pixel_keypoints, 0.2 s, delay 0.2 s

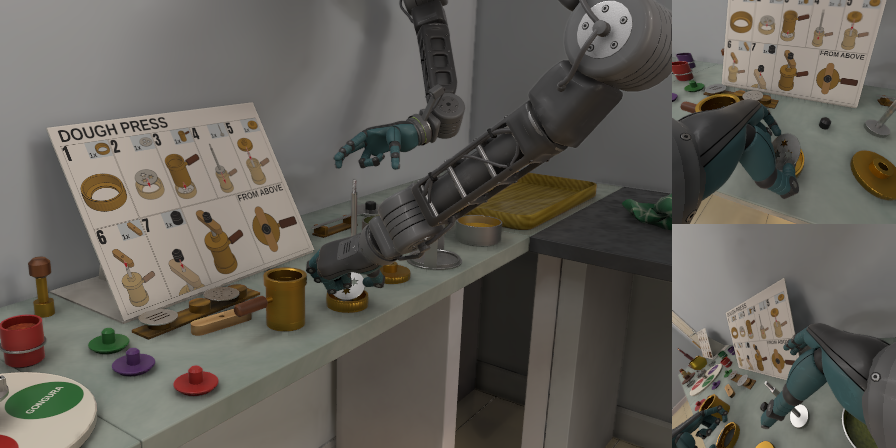R 60 -121 1409, -35 65 -67, -92 -11 38, 96, tips 15 -12 123, 23 106 124, 6 106 125, -10 40 66. L 18 98 1174, 9 62 78, 99 5 -15, 32, tips 16 -14 109, 16 -79 110, 6 -44 65, -10 -43 57. Base. Camera 1215, 1 -96 -28

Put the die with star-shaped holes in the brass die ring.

R549354500t500500500i500500500m500500500r500500500 L504536503522601504499599502t500495499i500504499m500500500r500500500 B500500500
